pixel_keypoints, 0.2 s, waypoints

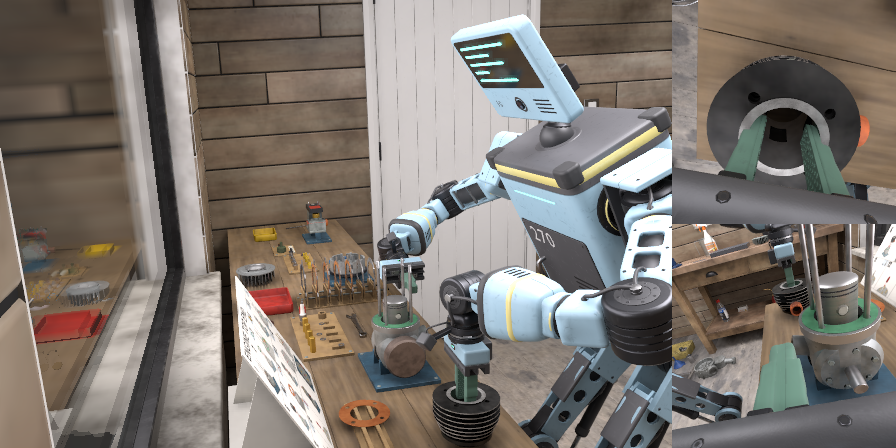R 192 160 1538, 18 39 -91, -98 10 -15, 0. L 243 324 1148, 5 97 24, -16 -23 96, 33. Base. Camera 672, -6 -97 -23

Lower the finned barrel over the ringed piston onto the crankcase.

R562562500580593500570594500 L628656497620730508636761485 B500500500
